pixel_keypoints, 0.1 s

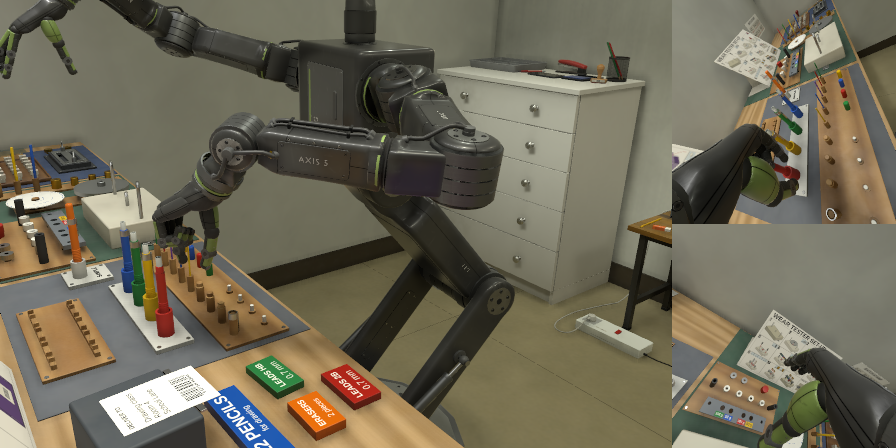R -578 -299 1203, 0 93 36, -90 16 -41, 96, tips 15 -12 123, 21 106 124, 4 106 125, -13 107 122, -28 104 102. L -218 52 943, -1 94 35, 90 16 -40, 15, tips 15 -26 125, 15 -67 126, 6 -44 72, -10 -40 65, -21 -39 59. Base. Camera 505, 0 -93 -36

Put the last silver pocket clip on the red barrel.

R194173500 L378473500391586502374581500t500499500i500500500m500500501r500500501l500500501 B500500500
